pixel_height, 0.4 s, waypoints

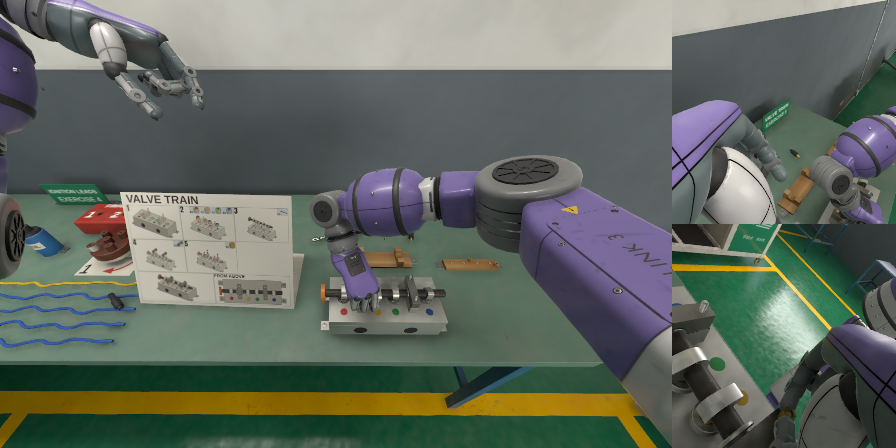R 57 467 256, 2 100 -4, 44 -5 -90, 0, tips 17 36 105, 20 56 107, 6 44 70, -10 40 62. L -224 87 344, 49 77 -40, -64 0 -77, 25, tips 15 -19 125, 15 -75 125, 6 -43 74, -10 -40 66. Base. Head 0 42. Camera 575, 0 67 74, 100 0 0

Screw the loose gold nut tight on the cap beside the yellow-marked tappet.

R359299108500573500500t501507497i501491496m500500496r500500496 L175104487499500500499t500500500i500500500m500500500r500500500 B500500500 E497496
